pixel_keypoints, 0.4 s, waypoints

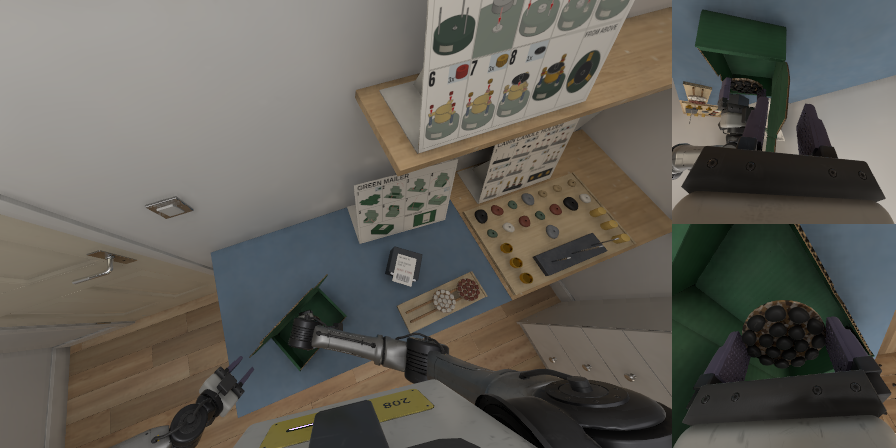R -91 371 795, 0 36 93, 29 89 -35, 89. L -277 428 664, 34 -21 92, -77 -62 15, 36. Base. Head -12 69. Camera 975, 0 -36 -93

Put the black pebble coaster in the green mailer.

R470657527471634520478675527 L371771500400703500413724500 B500500500
